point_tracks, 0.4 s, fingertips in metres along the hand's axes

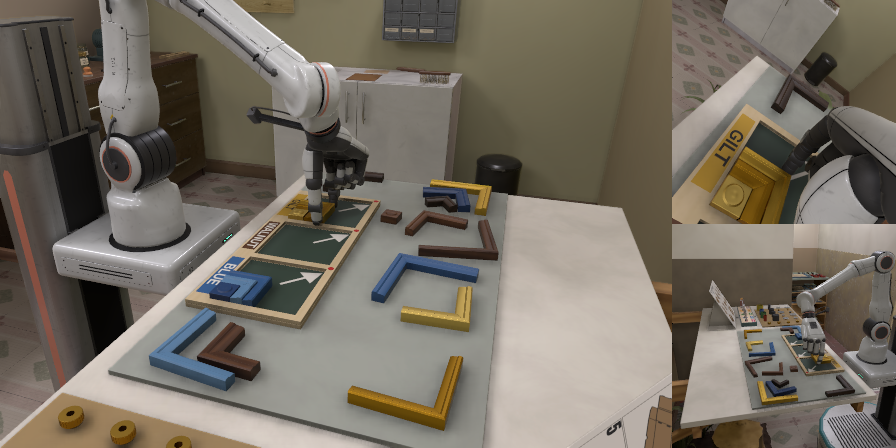R -21 -35 1098, -2 92 40, 33 -37 87, 47, tips 22 20 177, 21 113 178, 9 64 89, -14 61 79, -31 60 72. Base. Camera 472, 0 -91 -42
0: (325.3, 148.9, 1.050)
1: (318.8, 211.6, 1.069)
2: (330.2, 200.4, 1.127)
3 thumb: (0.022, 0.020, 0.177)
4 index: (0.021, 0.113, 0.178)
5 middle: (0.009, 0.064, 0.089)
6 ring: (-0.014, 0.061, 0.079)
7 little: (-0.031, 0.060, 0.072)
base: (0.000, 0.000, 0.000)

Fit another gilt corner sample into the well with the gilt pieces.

0: (325.1, 149.3, 1.050)
1: (317.7, 212.4, 1.066)
2: (329.9, 200.8, 1.127)
3 thumb: (0.022, 0.017, 0.177)
4 index: (0.021, 0.116, 0.178)
5 middle: (0.009, 0.063, 0.089)
